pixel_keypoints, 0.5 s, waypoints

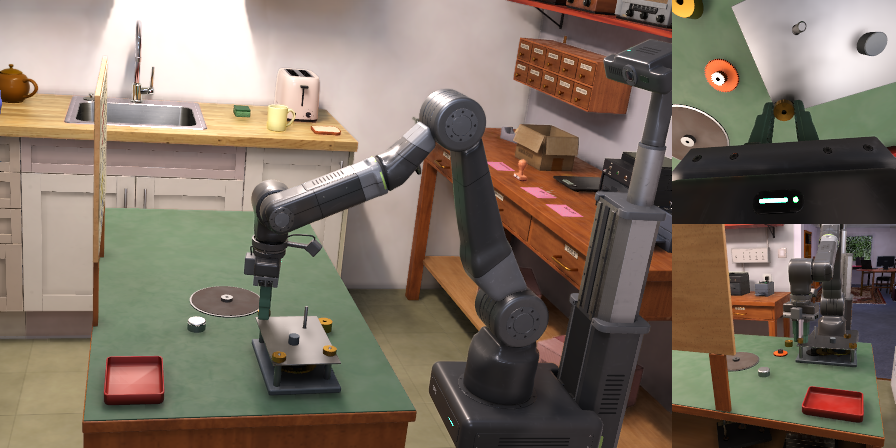R -142 170 1686, -10 94 32, 1 32 -95, 24. Base. Camera 798, 10 -94 -32

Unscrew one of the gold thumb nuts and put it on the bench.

R432521498429602494425610502 B500500500
